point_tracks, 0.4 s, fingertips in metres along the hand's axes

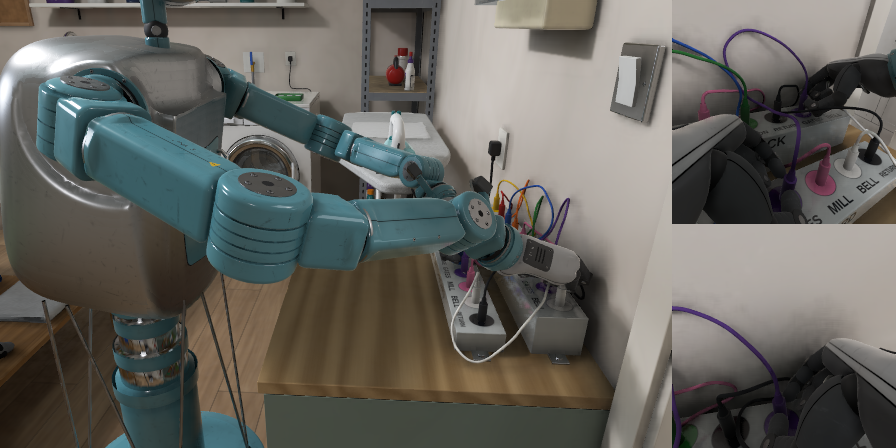R 327 85 759, 37 41 83, 87 18 -47, 7, tips 17 31 106, 18 63 107, 6 44 70. L 225 73 865, -21 89 -41, -95 -10 29, 8, tips 17 -31 107, 18 -63 108, 6 -44 72. Base. Camera 436, 0 -93 -37
0: (548.6, 249.9, 0.659)
1: (539.8, 276.7, 0.766)
2: (558.8, 280.9, 0.753)
3 thumb: (0.017, 0.031, 0.106)
4 index: (0.018, 0.063, 0.107)
5 middle: (0.006, 0.044, 0.070)
10: (471.3, 205.1, 0.914)
11: (456.2, 264.3, 0.869)
12: (472.5, 266.2, 0.861)
13 thumb: (0.017, -0.031, 0.107)
14 index: (0.018, -0.063, 0.108)
15 middle: (0.006, -0.044, 0.072)
base: (0.000, 0.000, 0.000)

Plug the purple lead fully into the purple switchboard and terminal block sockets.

0: (550.8, 241.6, 0.657)
1: (541.4, 269.2, 0.763)
2: (561.2, 273.4, 0.750)
3 thumb: (0.017, 0.030, 0.106)
4 index: (0.018, 0.064, 0.108)
5 middle: (0.006, 0.044, 0.074)
10: (471.5, 199.3, 0.907)
11: (456.2, 258.6, 0.862)
12: (472.9, 260.5, 0.854)
13 thumb: (0.017, -0.030, 0.107)
14 index: (0.017, -0.063, 0.108)
15 middle: (0.006, -0.044, 0.074)
